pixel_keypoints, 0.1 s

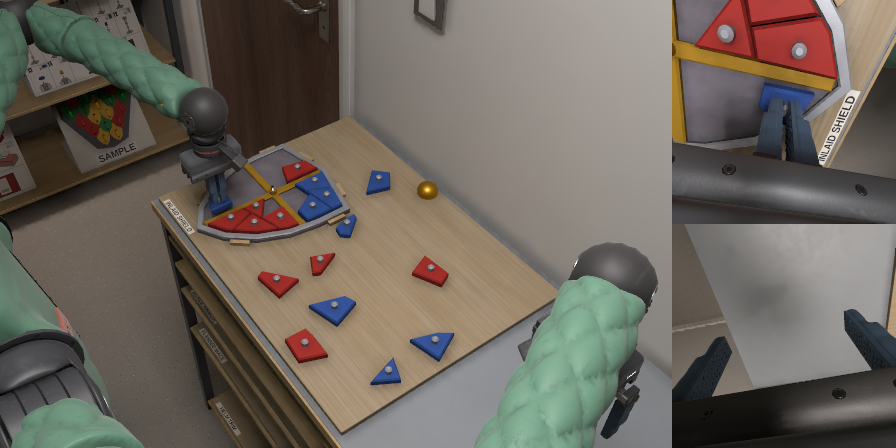R 295 212 940, 1 71 70, -59 -56 58, 110. L -241 -58 1527, 1 72 70, -82 40 -40, 6. Base. Camera 1084, -1 -71 -70

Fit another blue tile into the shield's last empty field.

R755663500 L374392504378464504386457503 B500500500
